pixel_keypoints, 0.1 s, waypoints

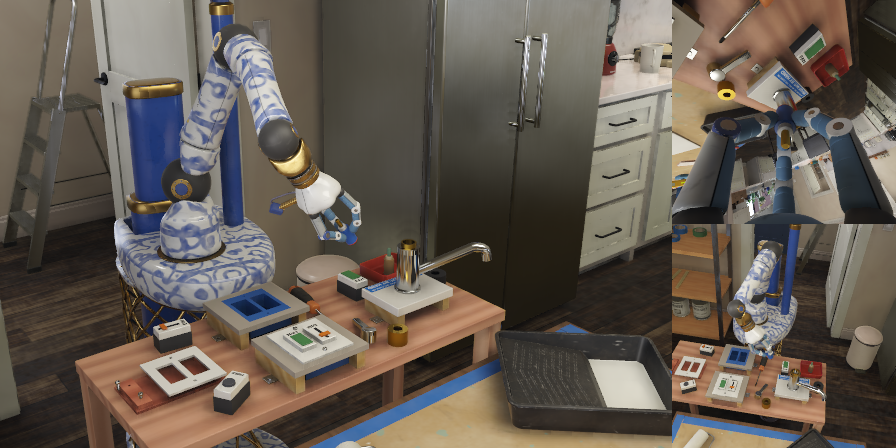R 17 12 1567, 48 66 58, 42 -75 51, 17, tips 0 -16 146, 15 9 146, -14 8 146. Base. Camera 787, -1 -93 -36

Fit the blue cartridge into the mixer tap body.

R538413523544500511551482521t500530480i464476467m536480468 B500500500
